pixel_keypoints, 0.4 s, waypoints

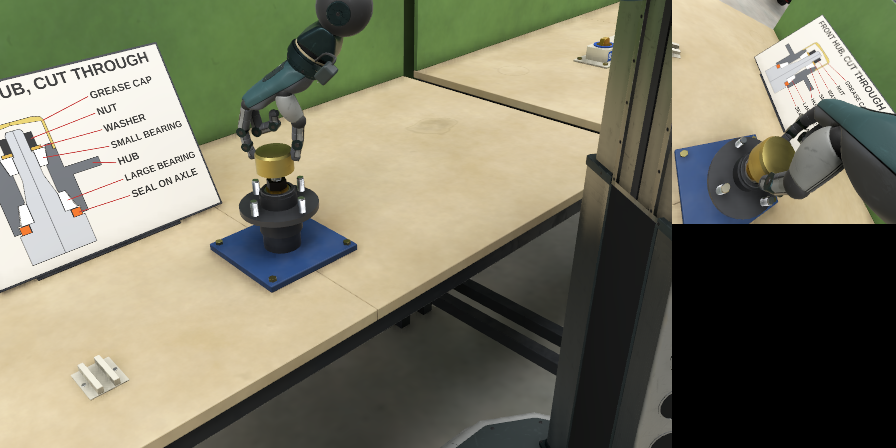R -93 -108 1045, 5 86 50, -98 -7 21, 32, tips 15 14 124, 16 79 125, 7 44 63. Base. Camera 599, -5 -86 -50

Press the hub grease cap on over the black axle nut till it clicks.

R430284505450402507425399504t505547483i506453481m500500500 B500500500
